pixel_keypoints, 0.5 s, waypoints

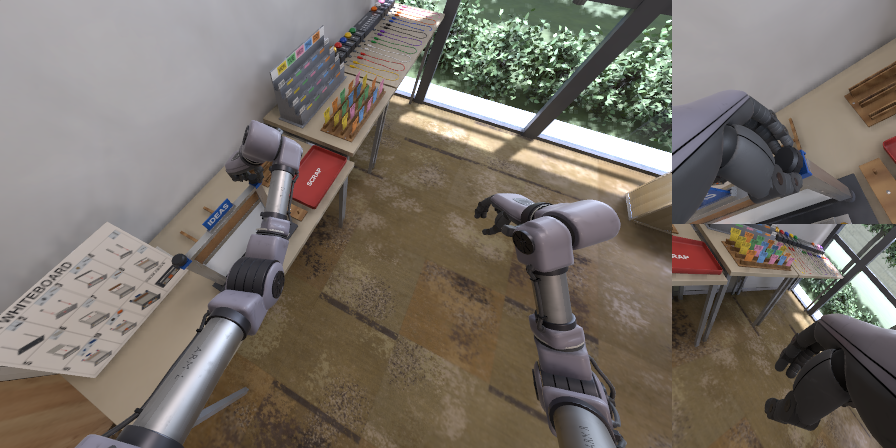R 399 -3 605, 0 45 89, 0 -89 45, 33, tips 15 23 124, 23 70 125, 5 71 125, -11 40 66, -27 37 59. L -263 -148 712, 1 45 89, 93 32 -17, 30, tips 14 -25 125, 22 -69 125, 5 -69 125, -11 -40 66, -27 -38 59. Base. Head 0 63. Camera 885, 0 -45 -89

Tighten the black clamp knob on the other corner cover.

R677460500649512497643482503t500499500i500500500m500500500r500500500l500501500 L402386499420433497414425500t502480494i499510498m500510497r500500495l500500496 B500500500
